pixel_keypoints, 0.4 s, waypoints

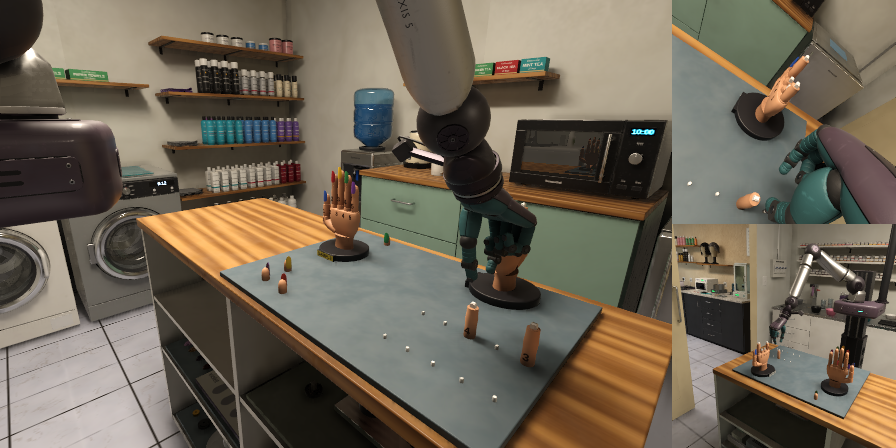R 213 65 515, 0 96 28, 83 -16 53, 17, tips 15 24 125, 15 69 125, 7 43 74, -10 41 66, -22 39 59. Base. Camera 333, 0 -96 -29

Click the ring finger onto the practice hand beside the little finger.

R645516532627636527644623534t500500500i501499501m500500499r500500500l500500500 B500500500
